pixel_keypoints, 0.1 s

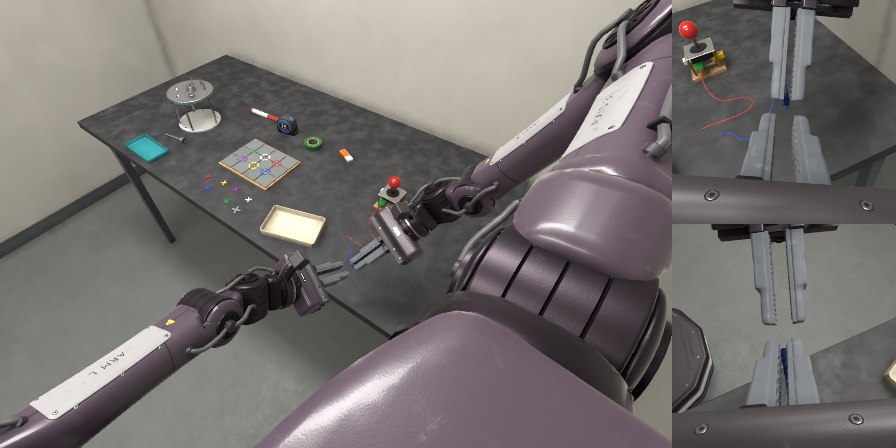R 48 79 702, -75 59 31, -47 -80 38, 5. L 8 97 692, 74 -12 67, 47 80 -37, 13. Camera 737, 0 -65 -76

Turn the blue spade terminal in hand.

R568505500524561502520550498 L459589509509579507502559508
